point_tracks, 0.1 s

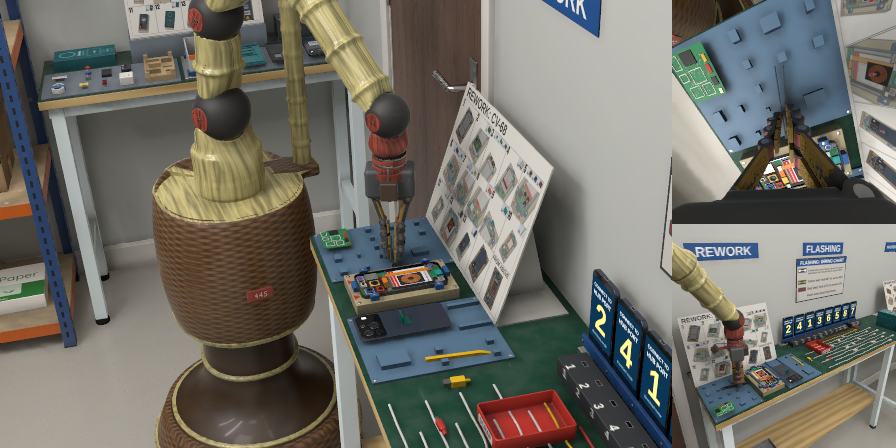R 110 48 1891, 6 87 48, 99 0 -13, 7. Base. Camera 1782, -7 -88 -48
0: (389.9, 192.6, 1.833)
1: (385.2, 247.8, 1.893)
2: (399.1, 247.9, 1.889)
base: (0.000, 0.000, 0.000)

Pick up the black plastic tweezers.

0: (389.8, 195.6, 1.837)
1: (385.1, 250.7, 1.897)
2: (399.7, 250.7, 1.893)
